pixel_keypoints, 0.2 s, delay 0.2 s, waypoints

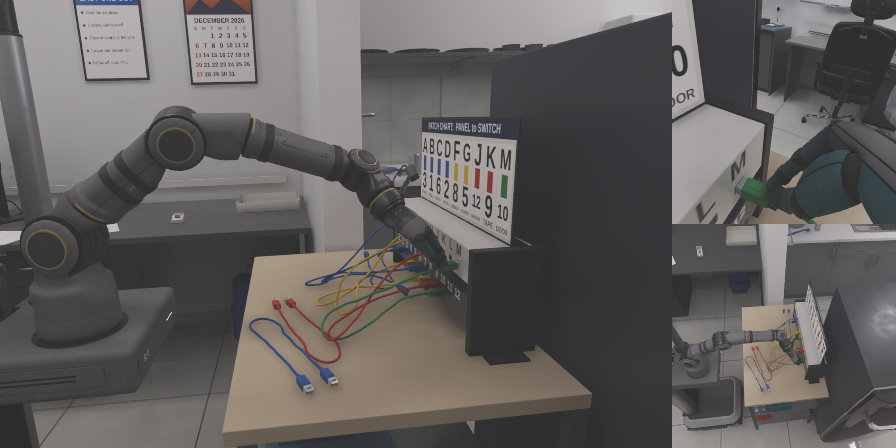R 179 60 763, 61 75 26, 13 24 -96, 0, tips 7 35 104, 15 44 106, 5 37 55. Base. Camera 394, -3 -97 -23

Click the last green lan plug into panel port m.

R561477503599553503603558503t508526487i504474485m500500499 B500500500
